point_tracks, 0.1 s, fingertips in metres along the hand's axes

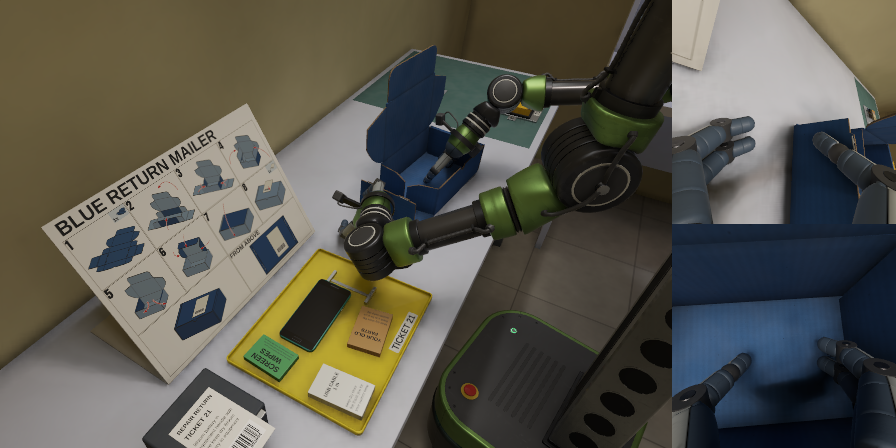R 255 -138 1134, -32 47 82, 61 -56 56, 72, tips 0 -45 145, 12 44 146, -12 44 146. L 47 -29 982, -21 -7 98, 49 -87 4, 59, tips 0 39 138, 12 -38 139, -12 -37 138. Base. Camera 667, 1 -75 -66
0: (463.0, 137.9, 1.035)
1: (427.5, 177.2, 1.108)
2: (445.2, 159.2, 1.159)
3 thumb: (0.000, -0.045, 0.145)
4 index: (0.012, 0.044, 0.146)
5 middle: (-0.012, 0.044, 0.146)
10: (372.7, 211.8, 0.865)
11: (365.7, 193.6, 0.984)
12: (347.9, 225.4, 0.981)
13 thumb: (0.000, 0.039, 0.138)
14 index: (0.012, -0.038, 0.139)
15 middle: (-0.012, -0.037, 0.138)
base: (0.000, 0.000, 0.000)

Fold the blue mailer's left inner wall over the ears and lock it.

0: (462.3, 143.7, 1.044)
1: (427.5, 183.1, 1.116)
2: (445.8, 163.9, 1.169)
3 thumb: (0.000, -0.052, 0.146)
4 index: (0.012, 0.044, 0.147)
5 middle: (-0.012, 0.038, 0.147)
10: (379.9, 208.8, 0.886)
11: (375.1, 181.0, 0.995)
12: (360.8, 214.2, 1.009)
14 index: (0.012, -0.038, 0.138)
15 middle: (-0.012, -0.038, 0.138)
